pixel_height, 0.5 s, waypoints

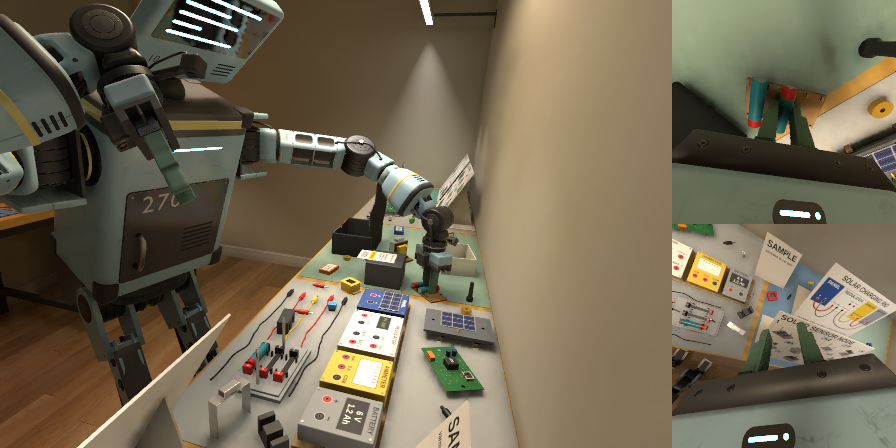R -183 99 455, 52 79 -34, 18 -49 -85, 36. L 295 485 1015, 0 100 0, 39 0 -92, 17. Base. Camera 505, 1 29 96, 100 -5 0

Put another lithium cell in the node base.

R180187406 L430259111500523500483 B500500500
